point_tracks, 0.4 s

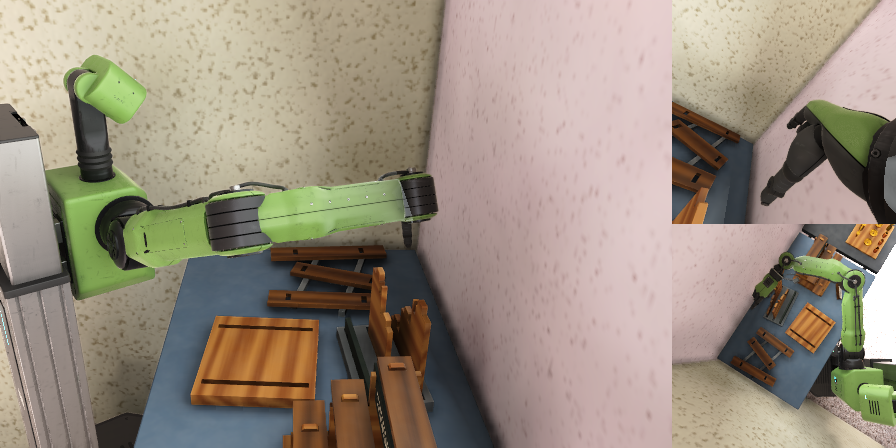R 144 -15 1197, 10 58 81, 10 -81 57, 72, tips 15 -12 123, 15 106 124, 6 43 75, -10 40 66. Base. Camera 800, 4 -90 -44
0: (407.6, 176.2, 1.100)
1: (407.2, 234.5, 1.170)
2: (408.8, 196.9, 1.223)
3: (0.015, -0.012, 0.123)
4: (0.015, 0.106, 0.124)
5: (0.006, 0.043, 0.075)
6: (-0.010, 0.040, 0.066)
base: (0.000, 0.000, 0.000)

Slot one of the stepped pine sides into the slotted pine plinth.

0: (407.1, 194.7, 1.123)
1: (392.6, 259.4, 1.156)
2: (387.7, 230.2, 1.229)
4: (0.016, 0.106, 0.124)
